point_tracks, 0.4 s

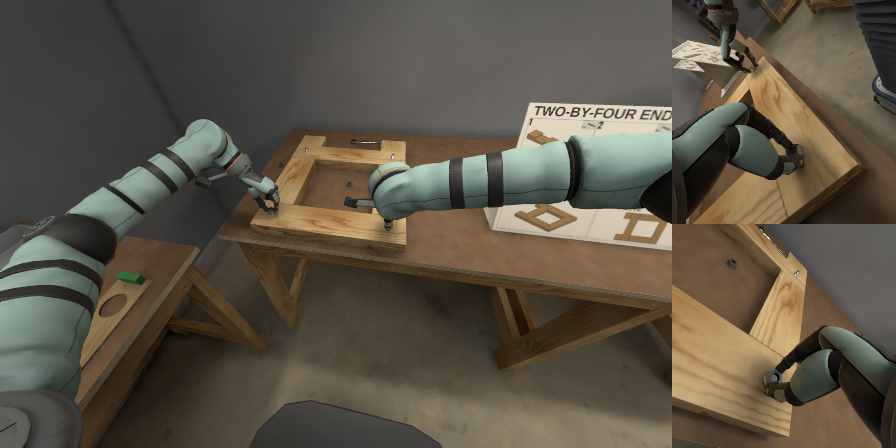R 132 -4 548, 3 67 74, 44 -68 59, 7, tips 12 25 105, 13 51 105, 5 38 53. L -175 -42 598, 4 68 74, -98 -10 15, 5, tips 15 -28 105, 13 -52 105, 5 -38 53. Base. Camera 463, -3 -68 -74
0: (397.2, 182.0, 0.459)
1: (387.1, 225.3, 0.540)
2: (390.4, 217.8, 0.556)
3: (0.012, 0.025, 0.105)
4: (0.013, 0.051, 0.105)
5: (0.005, 0.038, 0.053)
10: (255.8, 168.8, 0.510)
11: (265.1, 206.8, 0.600)
12: (273.8, 207.6, 0.596)
13: (0.015, -0.028, 0.105)
14: (0.013, -0.052, 0.105)
15: (0.005, -0.038, 0.053)
base: (0.000, 0.000, 0.000)

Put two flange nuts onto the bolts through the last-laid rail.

0: (396.8, 181.7, 0.460)
1: (386.5, 225.9, 0.539)
2: (390.5, 216.9, 0.558)
3: (0.012, 0.020, 0.105)
4: (0.013, 0.056, 0.105)
10: (255.9, 168.7, 0.510)
11: (266.0, 206.8, 0.600)
12: (273.1, 207.4, 0.597)
13: (0.012, -0.039, 0.101)
14: (0.015, -0.041, 0.102)
